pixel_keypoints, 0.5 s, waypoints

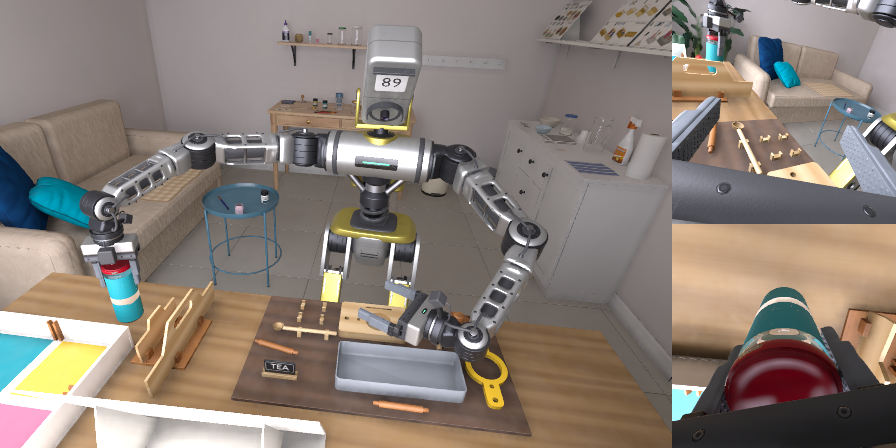R -546 142 950, -5 88 48, 97 -7 22, 65. L 92 167 828, -82 -30 48, 57 -37 74, 110. Base. Camera 720, 4 -88 -48

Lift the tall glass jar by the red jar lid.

R280485460274557448308544472 B500500500
